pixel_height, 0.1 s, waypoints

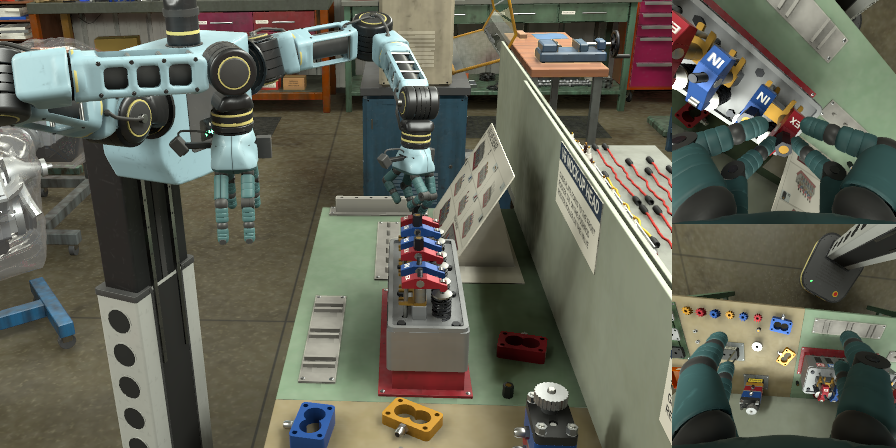R -153 433 1036, 0 100 0, -3 0 100, 112, tips 19 -66 131, 19 66 131, -19 66 131, -19 -66 131. L 140 596 1450, -6 100 -5, -57 0 82, 26, tips 19 21 109, 19 -21 109, -19 -14 132, -19 14 132. Base. Camera 831, -1 40 92, 100 2 0

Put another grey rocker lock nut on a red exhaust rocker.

R239216399500501500500t500500500i500500500m500500500r500500500 L409207236500513501501t500500500i500501500m500513496r500490496 B500500500
